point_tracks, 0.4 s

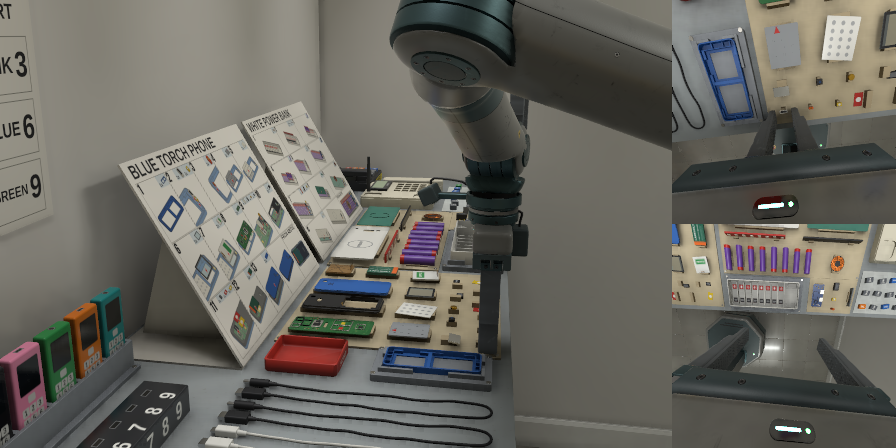R 357 -188 1389, 1 97 25, 31 -25 92, 128. L 206 155 963, 1 97 25, 21 -25 95, 28. Base. Camera 412, -1 -97 -26
0: (520.8, 64.1, 1.358)
1: (514.7, 131.8, 1.321)
2: (520.2, 122.6, 1.457)
10: (490.5, 252.6, 0.932)
11: (486.8, 330.3, 0.985)
12: (486.7, 344.7, 0.940)
base: (0.000, 0.000, 0.000)

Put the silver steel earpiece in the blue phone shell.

0: (520.8, 64.1, 1.359)
1: (514.7, 131.8, 1.321)
2: (520.2, 122.6, 1.457)
10: (490.6, 246.7, 0.930)
11: (486.9, 326.0, 0.980)
12: (486.7, 337.8, 0.942)
